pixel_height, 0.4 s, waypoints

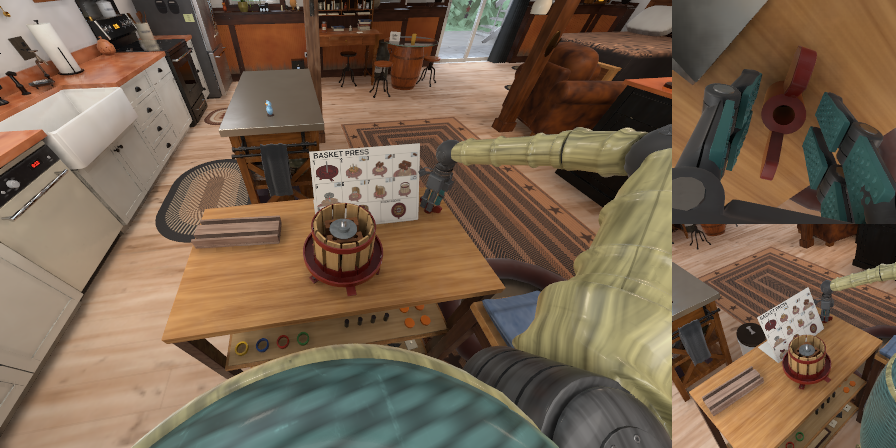R 397 657 750, 1 100 0, 79 -1 62, 46. Base. Camera 704, 0 72 69, 100 0 0

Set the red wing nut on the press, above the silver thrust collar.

R429205032500500500460 B500500500
